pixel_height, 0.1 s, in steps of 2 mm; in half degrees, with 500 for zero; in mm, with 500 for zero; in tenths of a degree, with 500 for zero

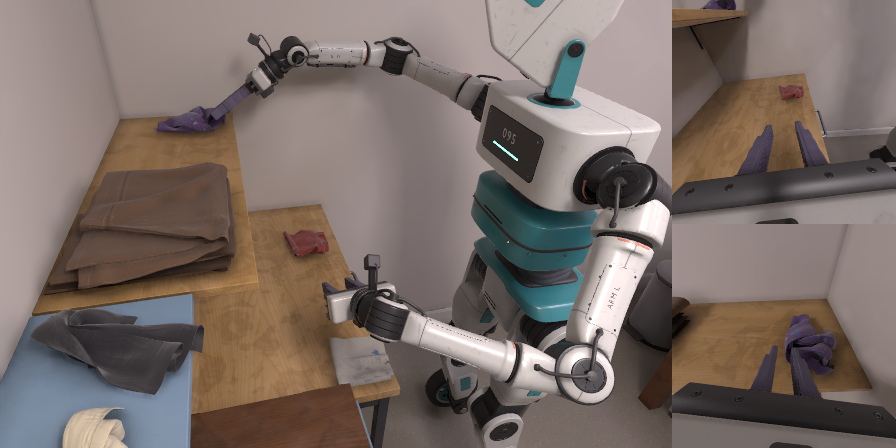R -306 397 1124, -79 58 -20, -14 15 98, 24. L 21 639 717, -29 47 83, 94 0 33, 41. Base. Camera 1575, 1 55 83, 100 -3 0

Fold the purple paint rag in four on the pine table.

R214114586492505501497 L337285468 B500500500
